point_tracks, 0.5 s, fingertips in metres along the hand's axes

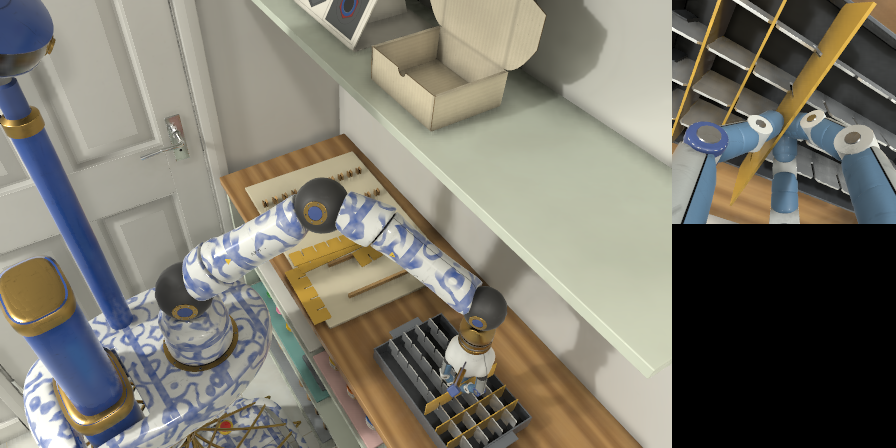R 252 319 1139, 0 70 71, -51 -61 61, 0, tips 0 -8 146, 5 4 146, -6 4 146. Base. Camera 1126, -1 -70 -72
0: (470.7, 349.6, 1.054)
1: (463.9, 386.1, 1.133)
2: (457.5, 378.4, 1.145)
3 thumb: (0.000, -0.008, 0.146)
4 index: (0.005, 0.004, 0.146)
5 middle: (-0.006, 0.004, 0.146)
base: (0.000, 0.000, 0.000)

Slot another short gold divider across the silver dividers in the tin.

0: (468.4, 356.3, 1.071)
1: (463.5, 393.7, 1.147)
2: (454.3, 382.4, 1.165)
3 thumb: (0.000, 0.008, 0.137)
4 index: (-0.014, -0.008, 0.131)
5 middle: (0.012, -0.007, 0.132)
